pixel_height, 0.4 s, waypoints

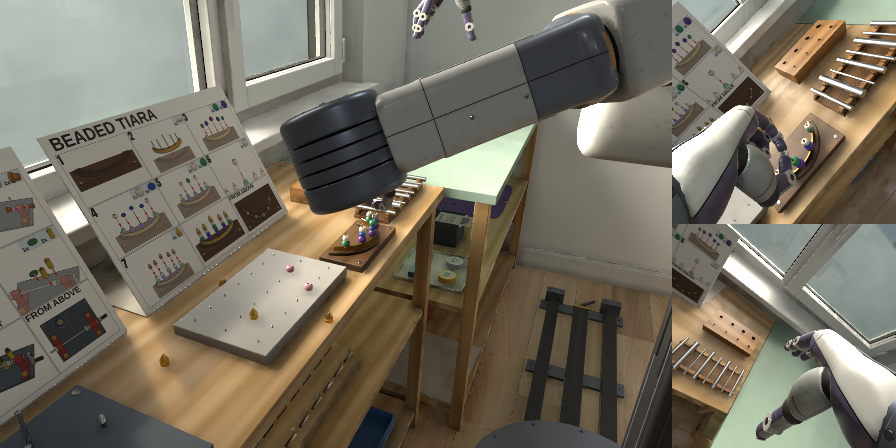R 226 119 1152, 0 100 0, -89 0 45, 96, tips 15 -12 123, 21 106 124, 4 106 125, -13 107 122, -28 104 102. L 64 390 858, 7 99 7, 69 0 -73, 0, tips 18 -35 106, 19 -56 108, 7 -45 62, -11 -43 56, -22 -42 51. Base. Camera 475, 0 44 90, 100 1 0

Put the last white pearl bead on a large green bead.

R443033356 L370212078500500500500t501494498i501506498m500500500r500500500l500500500
